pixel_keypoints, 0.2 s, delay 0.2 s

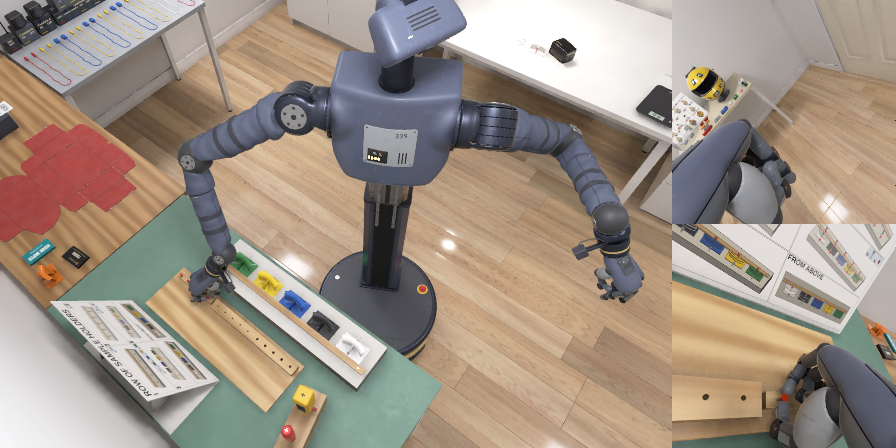R -418 242 1565, 3 54 84, -92 35 -19, 1, tips 17 35 106, 18 58 108, 6 44 74, -10 40 66, -21 39 60. L 660 176 1175, 3 55 83, -53 -70 48, 0, tips 21 -44 80, 18 -47 124, 6 -44 74, -10 -40 66, -22 -38 60. Base. Camera 1444, -3 -55 -84

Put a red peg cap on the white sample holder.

R361583496373607496370608497t500502499i500498499m500500495r500501496l501501496 Lt501500500i499498501m500500500r500501500l500500500 B500500500
